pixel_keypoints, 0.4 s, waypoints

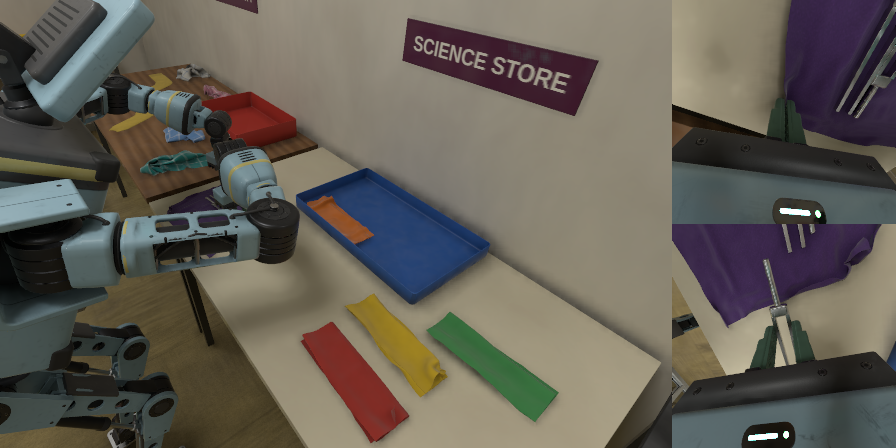R -262 -7 1042, -5 77 63, 72 -41 55, 22. L -367 -145 1304, 2 81 59, -66 45 -60, 2. Base. Camera 714, 2 -79 -62

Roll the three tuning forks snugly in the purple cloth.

R393421554394477553404469548 L388389500391439497398433502
